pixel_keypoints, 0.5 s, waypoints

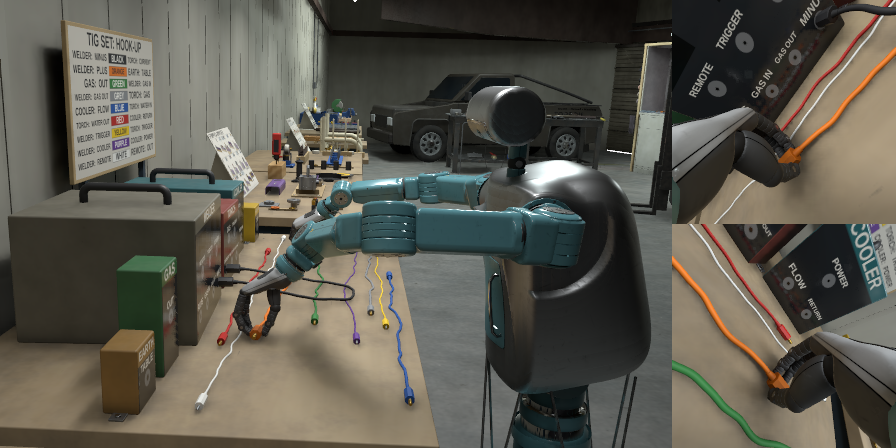R -102 76 2064, -8 88 46, -99 -12 6, 16, tips 15 29 124, 24 60 125, 6 60 125. L -166 221 1374, -9 99 6, 99 9 -7, 16, tips 15 -30 124, 23 -61 126, 6 -62 125. Base. Camera 1324, 3 -98 -21

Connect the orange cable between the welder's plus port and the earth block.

R477462493478513493472512493t503526491i498487496m500487494 L438538494439623495428621494t503474490i498515495m500513495 B500500500
